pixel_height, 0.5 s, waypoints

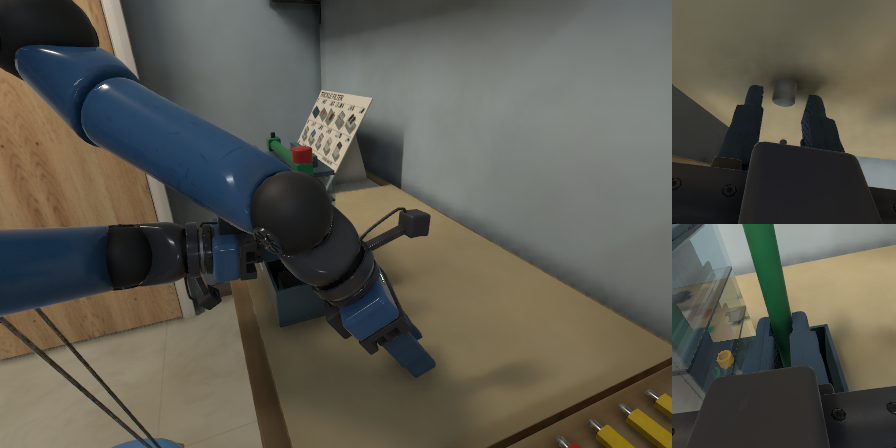R -50 223 428, 93 11 36, 36 0 -93, 15. L 85 303 302, 57 82 7, -12 0 99, 34. Base. Camera 347, -1 42 91, 100 2 0

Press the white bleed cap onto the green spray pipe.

R304243118499500502485 L413352037500500500466 B500500500
